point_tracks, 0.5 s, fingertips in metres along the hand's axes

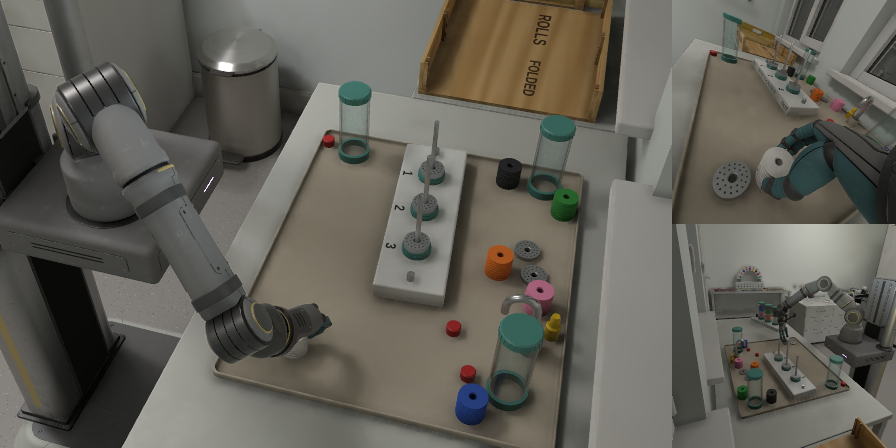R -60 159 1165, -18 43 89, 88 -34 34, 34, tips 13 16 104, 20 62 106, 5 62 105. Base. Camera 969, 0 -71 -70
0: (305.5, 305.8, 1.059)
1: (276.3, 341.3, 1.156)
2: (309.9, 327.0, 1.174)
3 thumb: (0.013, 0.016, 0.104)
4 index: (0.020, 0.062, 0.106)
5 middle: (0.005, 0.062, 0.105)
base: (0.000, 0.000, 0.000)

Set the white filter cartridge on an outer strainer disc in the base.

0: (331.7, 251.4, 1.061)
1: (305.2, 289.6, 1.161)
2: (328.7, 279.9, 1.174)
3 thumb: (0.014, 0.033, 0.101)
4 index: (0.019, 0.052, 0.104)
5 middle: (0.005, 0.054, 0.103)
